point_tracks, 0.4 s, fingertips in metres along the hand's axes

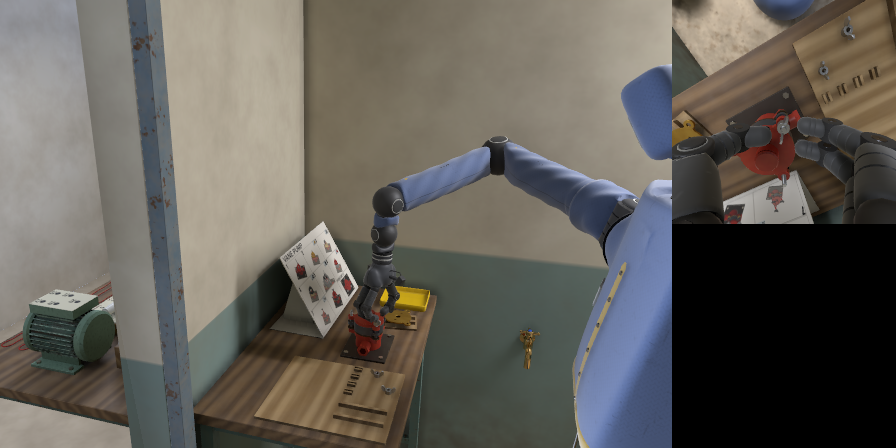R 125 281 1598, -5 96 27, -74 14 -66, 28, tips 0 -26 158, 15 24 160, -15 25 160. Base. Camera 882, 1 -95 -30
0: (379.3, 278.8, 1.566)
1: (381.7, 314.0, 1.614)
2: (370.8, 318.1, 1.582)
3 thumb: (0.000, -0.026, 0.158)
4 index: (0.015, 0.024, 0.160)
5 middle: (-0.015, 0.025, 0.160)
base: (0.000, 0.000, 0.000)

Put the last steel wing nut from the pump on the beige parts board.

0: (378.8, 286.7, 1.573)
1: (381.3, 321.3, 1.621)
2: (370.2, 325.5, 1.590)
3 thumb: (0.000, -0.027, 0.159)
4 index: (0.015, 0.025, 0.160)
base: (0.000, 0.000, -0.001)
